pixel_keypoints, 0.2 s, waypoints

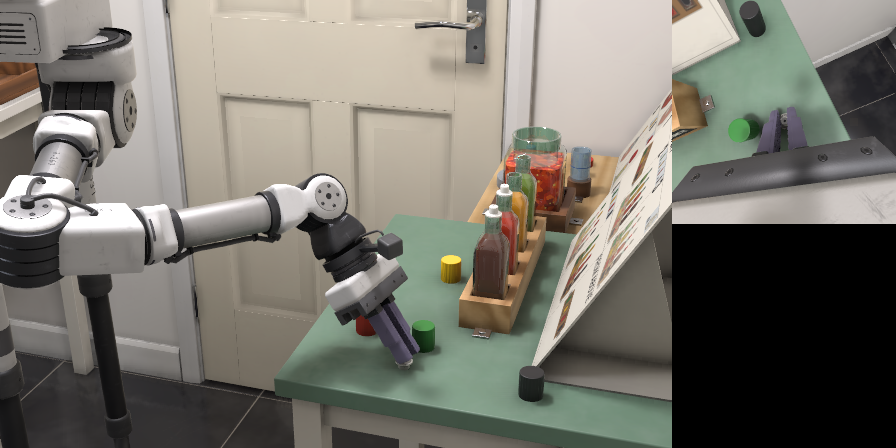R 90 163 1301, 52 85 5, -52 36 -77, 11. Base. Camera 712, -3 -91 -41

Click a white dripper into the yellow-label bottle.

R520564499571675496564686503
